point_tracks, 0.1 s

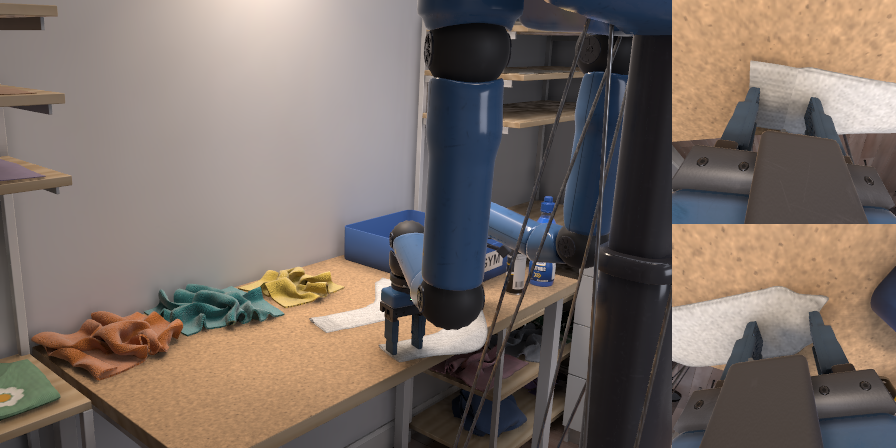R 305 181 1659, -2 97 25, 10 -25 96, 53. L 140 246 1414, -2 97 26, 88 -11 46, 51. Base. Camera 615, 1 -97 -26
0: (465.3, 250.8, 1.629)
1: (463.3, 304.2, 1.624)
2: (461.0, 293.3, 1.694)
10: (406.0, 288.0, 1.383)
11: (417.8, 340.0, 1.430)
12: (388.6, 346.5, 1.397)
base: (0.000, 0.000, 0.000)

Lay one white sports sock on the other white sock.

0: (465.2, 251.5, 1.629)
1: (463.3, 304.9, 1.624)
2: (460.9, 294.0, 1.695)
10: (405.9, 288.5, 1.383)
11: (417.8, 340.6, 1.431)
12: (388.5, 347.1, 1.398)
